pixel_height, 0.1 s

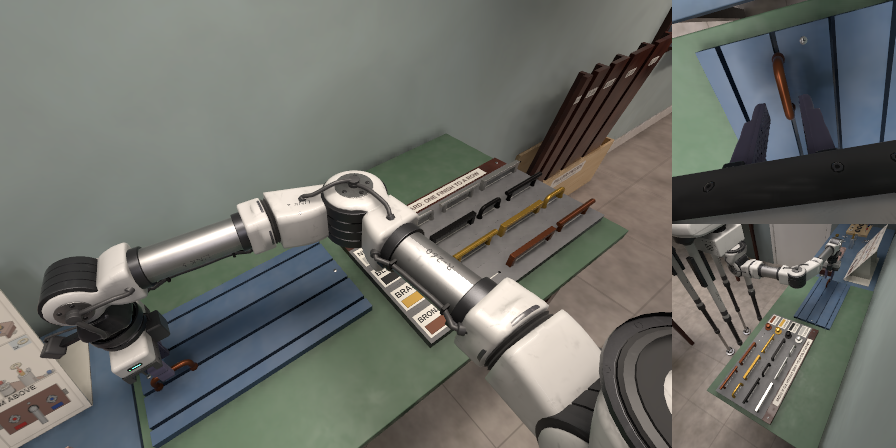R -339 531 216, 0 100 0, -54 0 84, 30. Base. Camera 613, -6 71 70, 100 8 0

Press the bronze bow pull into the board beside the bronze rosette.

R164365071 B500500500
